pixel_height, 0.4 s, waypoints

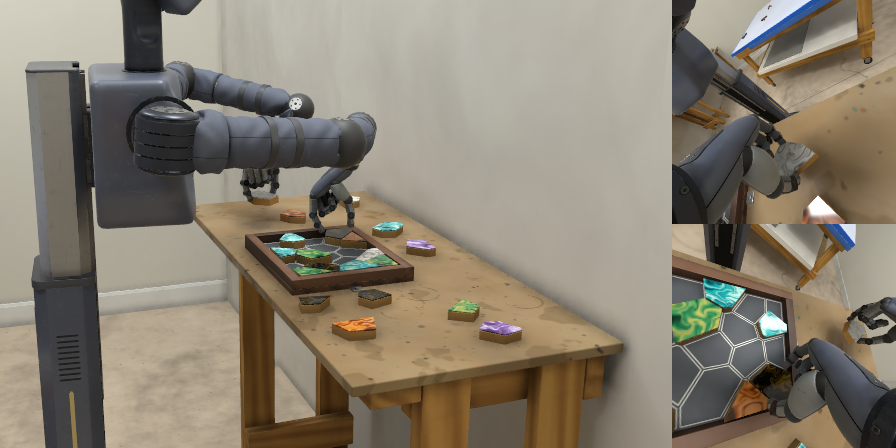R 7 572 1991, 27 96 -2, -94 26 23, 35, tips 15 13 124, 15 81 126, 6 45 64, -10 42 57, -22 41 52. L -171 547 2156, 3 100 1, 81 -3 58, 30, tips 15 -15 124, 15 -76 125, 6 -43 66, -9 -40 59, -21 -40 53. Base. Camera 623, 0 28 96, 100 -1 0

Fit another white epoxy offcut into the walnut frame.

R346213087500500500503t500498500i500503500m500499509r500499506l500499503 L283198089506410495486t501492499i501508499m500499498r499498498l500498499 B500500500
